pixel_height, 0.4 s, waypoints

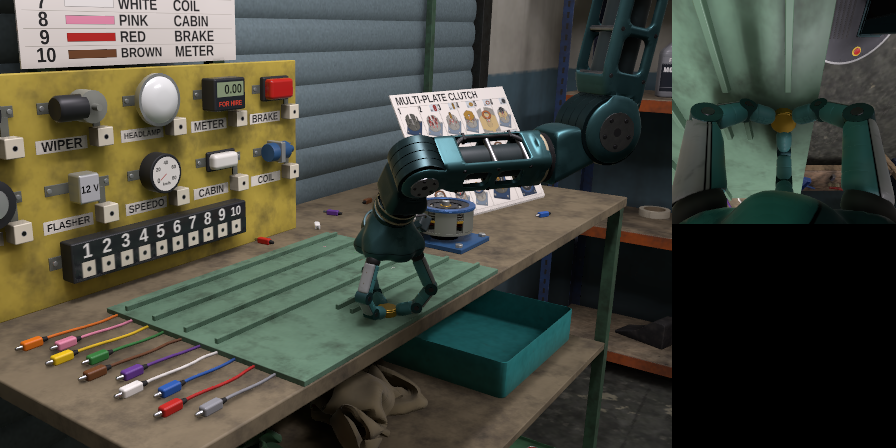R 79 407 1000, 0 100 0, 39 0 -92, 23, tips 0 -20 135, 17 10 136, -17 10 136. Base. Camera 414, 0 26 97, 100 -1 0

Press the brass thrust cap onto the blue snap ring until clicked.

R387308016500500500485t500508495i487492491m513493491
